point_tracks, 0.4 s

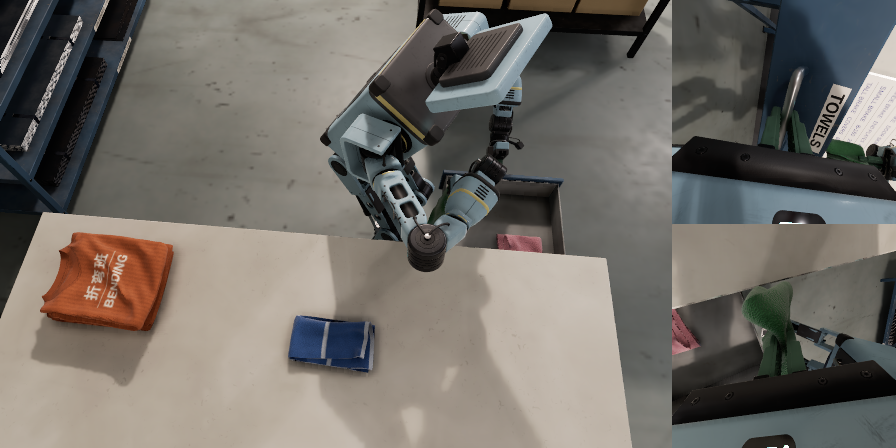R 353 -63 1644, -34 40 85, -94 -24 -26, 9. L 615 -180 2021, -8 99 -13, -6 -13 -99, 12. Base. Camera 2418, -3 -46 -89
0: (470.9, 184.5, 1.542)
1: (453.4, 203.8, 1.648)
2: (445.1, 201.4, 1.640)
10: (498.2, 145.0, 2.037)
11: (498.1, 174.7, 2.006)
12: (496.1, 176.6, 2.037)
base: (0.000, 0.000, 0.000)

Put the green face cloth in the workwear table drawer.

0: (466.4, 188.6, 1.581)
1: (448.4, 206.6, 1.686)
2: (441.6, 204.6, 1.679)
10: (498.2, 145.0, 2.037)
11: (497.9, 174.9, 2.008)
12: (496.3, 176.4, 2.034)
